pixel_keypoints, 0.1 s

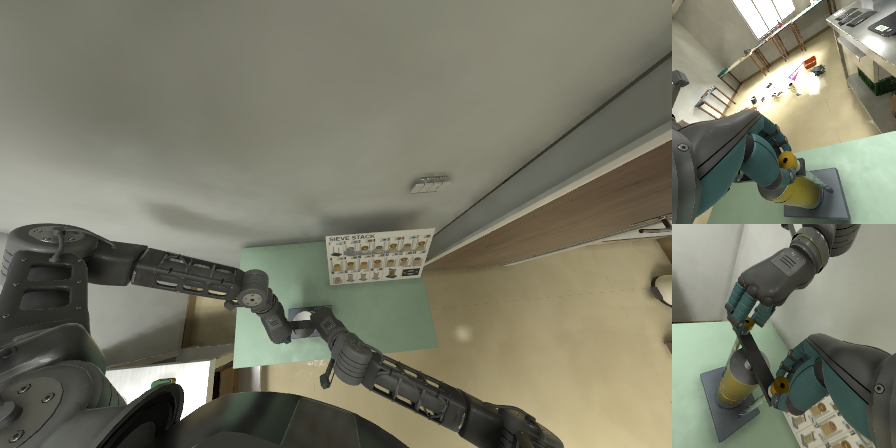R -40 317 716, 0 38 92, -63 -72 29, 22, tips 16 28 124, 24 66 126, 5 64 124, -10 43 56. L -173 325 712, 1 35 94, -45 -84 32, 22, tips 15 -30 124, 24 -68 125, 6 -66 125, -10 -43 55. Base. Head 14 69. Camera 1848, 0 -36 -93

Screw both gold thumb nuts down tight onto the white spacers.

R484650498487653501485641497t502505499i499496499m500498499r500500500 L435655502445643499446658504t500493498i499505499m500504499r500500500 B500500500
